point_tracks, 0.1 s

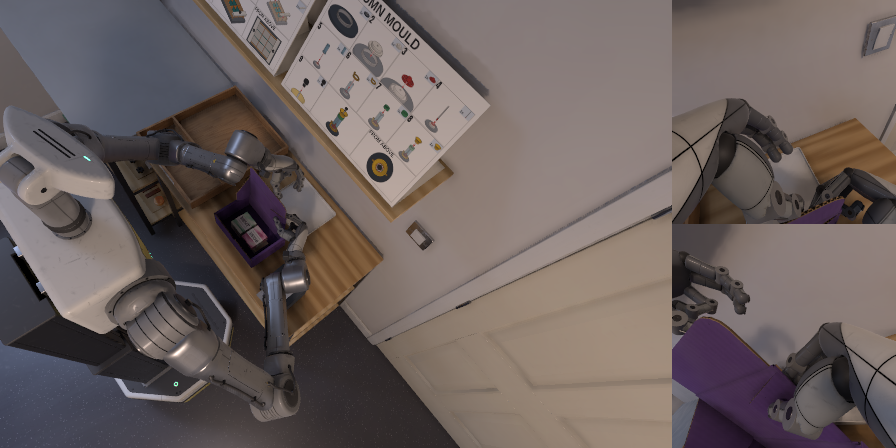R -185 -24 1337, -70 -59 40, 71 -57 40, 2, tips 16 36 133, 25 54 135, 7 54 134, -12 47 60. L -147 -103 1255, 3 71 71, -77 47 -44, 47, tips 13 -19 134, 26 -82 136, 7 -82 136, -11 -44 71. Base. Camera 1400, 19 -40 -90
0: (303.4, 237.8, 1.289)
1: (276.8, 217.7, 1.333)
2: (281.8, 214.0, 1.341)
3: (0.016, 0.036, 0.133)
4: (0.025, 0.054, 0.135)
5: (0.007, 0.054, 0.134)
6: (-0.012, 0.047, 0.060)
10: (283.1, 158.3, 1.170)
11: (278.9, 194.5, 1.240)
12: (296.4, 185.2, 1.269)
13: (0.013, -0.019, 0.134)
14: (0.026, -0.082, 0.136)
15: (0.007, -0.082, 0.136)
16: (-0.011, -0.044, 0.071)
base: (0.000, 0.000, 0.000)

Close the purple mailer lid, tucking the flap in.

0: (303.2, 238.1, 1.292)
1: (276.8, 218.0, 1.336)
2: (281.5, 214.6, 1.345)
3: (0.018, 0.072, 0.116)
4: (0.020, 0.035, 0.125)
5: (0.005, 0.038, 0.125)
10: (278.1, 161.7, 1.167)
11: (274.0, 197.8, 1.237)
12: (291.9, 188.4, 1.266)
14: (0.026, -0.082, 0.135)
